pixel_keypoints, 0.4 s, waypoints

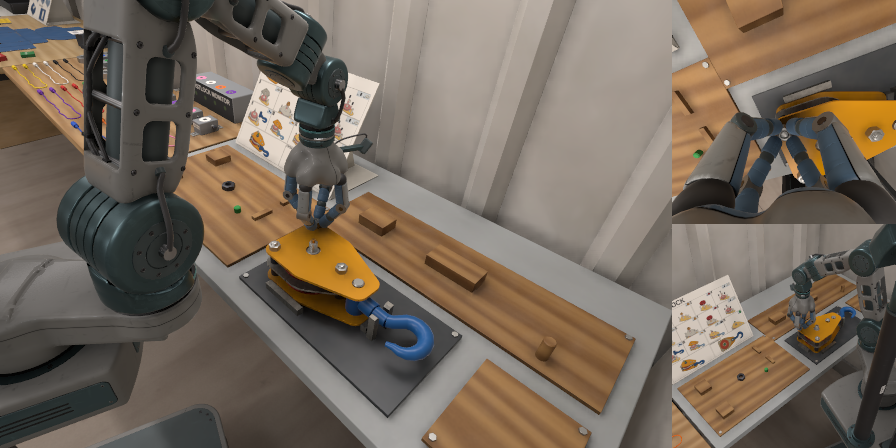R -39 -13 751, -5 80 60, -35 55 -76, 15, tips 0 -16 157, 17 0 157, 0 17 157, -17 0 157. Base. Camera 540, 5 -80 -60

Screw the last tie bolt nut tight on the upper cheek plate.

R481407503482482506476500499t500498500i502500500m500502500r498500500 B500500500
